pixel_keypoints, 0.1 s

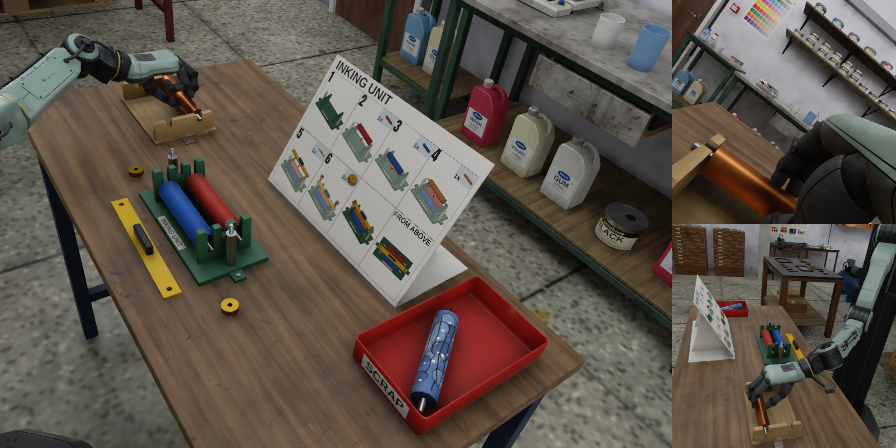R -374 -307 1390, 28 52 81, 78 -62 13, 26, tips 20 34 148, 31 79 150, 9 79 150, -13 49 73. Camera 776, 12 -75 -66

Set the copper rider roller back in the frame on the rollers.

R317249499339310499349299498t507549475i496473490m498472487r500501497
